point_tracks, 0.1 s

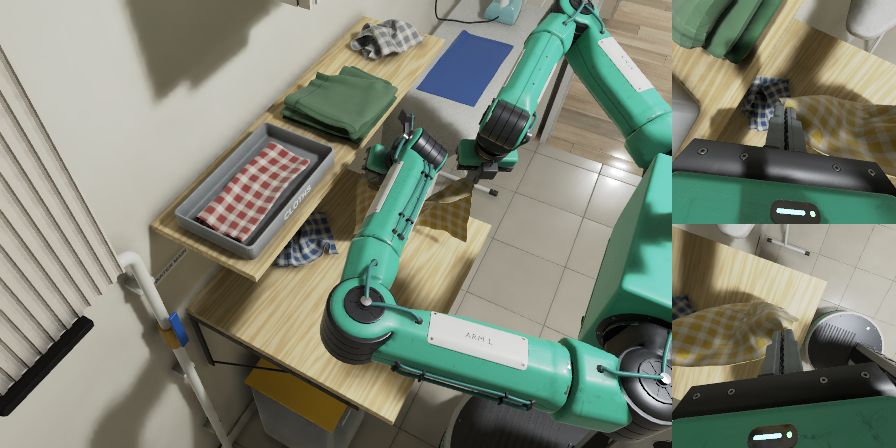R 296 -100 1172, -4 38 92, 100 3 3, 2. L 77 -107 1182, -38 11 92, 89 31 34, 2. Base. Camera 1110, -1 -64 -77
0: (488.8, 148.5, 1.062)
1: (466.7, 176.7, 1.172)
2: (476.9, 177.0, 1.173)
10: (397.3, 162.5, 1.072)
11: (374.7, 175.9, 1.186)
12: (366.0, 172.5, 1.178)
base: (0.000, 0.000, 0.000)

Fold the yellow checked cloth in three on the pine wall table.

0: (488.9, 158.4, 1.045)
1: (469.6, 184.8, 1.157)
2: (479.1, 186.3, 1.156)
10: (399.5, 159.7, 1.079)
11: (376.2, 173.5, 1.192)
12: (368.8, 169.0, 1.186)
